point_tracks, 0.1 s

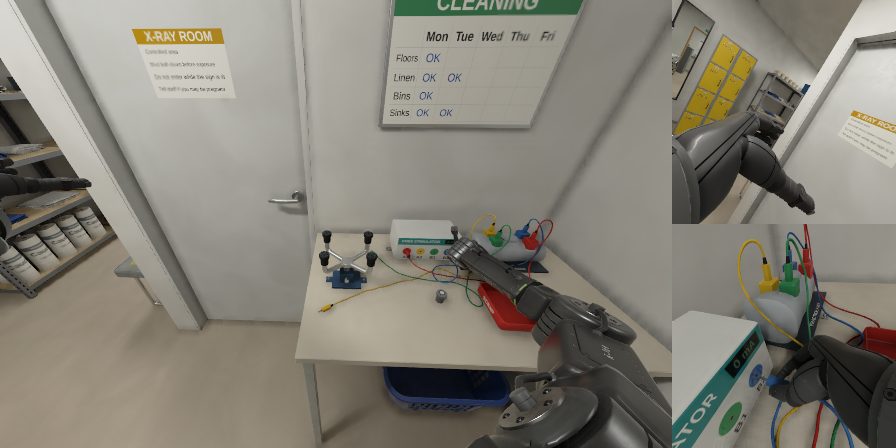R 430 125 825, -18 23 96, 98 16 14, 2, tips 14 28 105, 13 49 105, 6 37 53, -9 36 47, -18 35 43. L -401 -67 306, 2 -39 92, 97 23 7, 81, tips 13 10 103, 18 -89 104, 3 -89 105, -11 -90 102, -24 -88 86. Base. Head -28 33. Camera 604, 0 -84 -55
0: (477.2, 253.6, 0.711)
1: (448.9, 256.6, 0.824)
2: (454.4, 257.4, 0.827)
3: (0.014, 0.028, 0.105)
4: (0.013, 0.049, 0.105)
5: (0.006, 0.037, 0.053)
6: (-0.009, 0.036, 0.047)
7: (-0.018, 0.035, 0.043)
10: (-128.7, 199.1, 0.195)
11: (79.9, 182.7, 0.309)
12: (1.5, 164.9, 0.302)
13: (0.013, 0.010, 0.103)
14: (0.018, -0.089, 0.104)
15: (0.003, -0.089, 0.105)
16: (-0.011, -0.090, 0.102)
17: (-0.024, -0.088, 0.086)
base: (0.000, 0.000, 0.000)
head: (-0.488, 0.575)

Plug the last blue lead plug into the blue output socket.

0: (477.5, 253.5, 0.713)
1: (449.2, 256.7, 0.826)
2: (454.2, 257.4, 0.829)
3: (0.014, 0.038, 0.102)
4: (0.015, 0.039, 0.102)
6: (-0.009, 0.036, 0.046)
10: (-128.4, 199.2, 0.195)
11: (79.9, 182.7, 0.309)
12: (1.6, 165.0, 0.302)
head: (-0.485, 0.578)
